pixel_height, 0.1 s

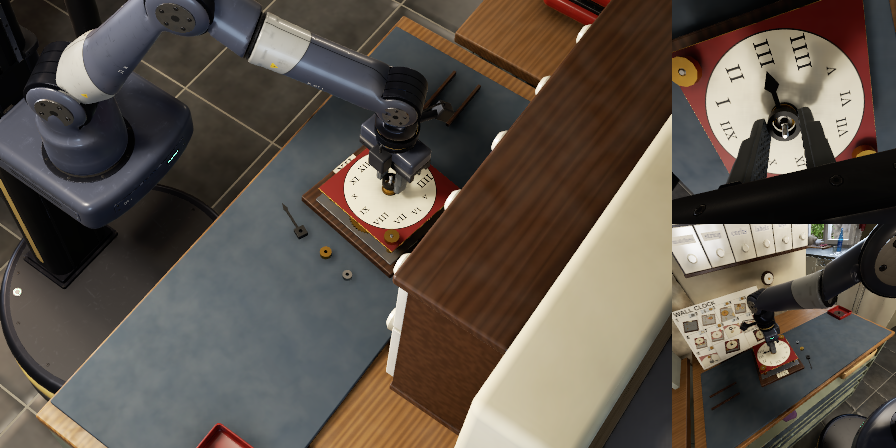R 110 1381 877, 0 100 0, 70 0 -71, 29. Base. Camera 1478, 1 87 50, 100 -1 0

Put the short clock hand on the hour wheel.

R389179094500500500494 B500500500
